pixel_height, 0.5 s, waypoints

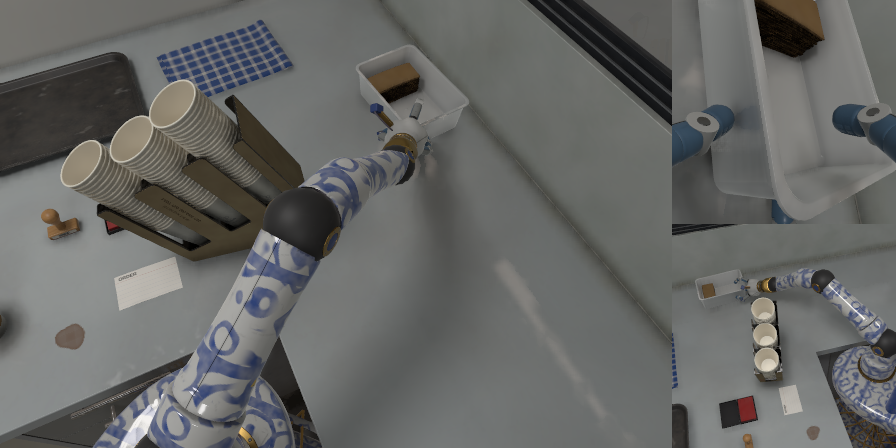R 156 770 731, 25 47 85, 94 -34 -10, 72, tips 0 -44 146, 38 22 147, -38 22 146. Base. Camera 831, -2 86 52, 100 3 0

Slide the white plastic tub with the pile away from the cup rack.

R406111061506499498499t500501501i500500500m501499500 B500500500
